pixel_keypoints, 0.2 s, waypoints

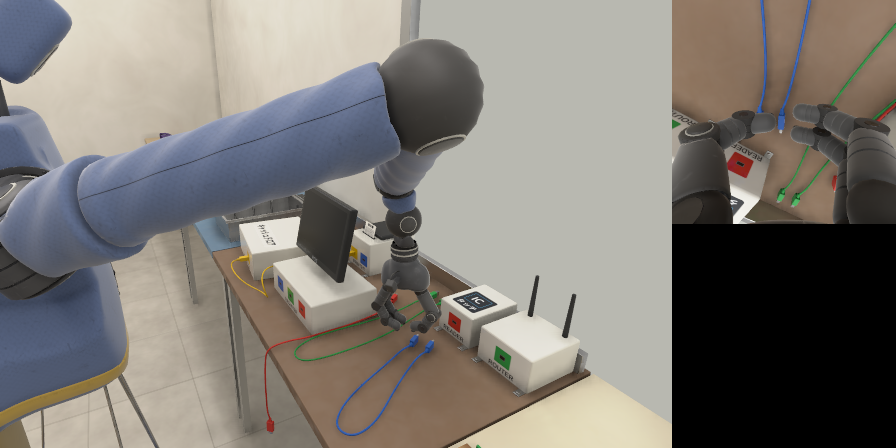R 164 240 1008, 8 95 31, -81 -12 57, 18, tips 0 -21 159, 15 19 160, -15 19 160. Base. Camera 658, 0 -93 -37

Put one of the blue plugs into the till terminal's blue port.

R573595517581666518569660514t500500500i500500500m500500500 B500500500
